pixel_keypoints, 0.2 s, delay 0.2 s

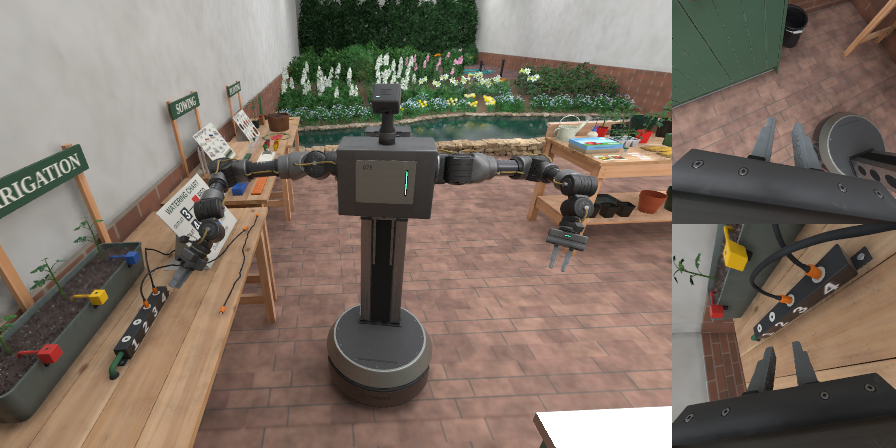R -533 200 1143, -52 84 -16, 10 25 96, 24. L 754 145 1169, -31 95 0, -80 -26 54, 24. Base. Camera 831, -3 -87 -48

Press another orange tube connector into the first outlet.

R369536507346582503356587499 L730512500 B500500500
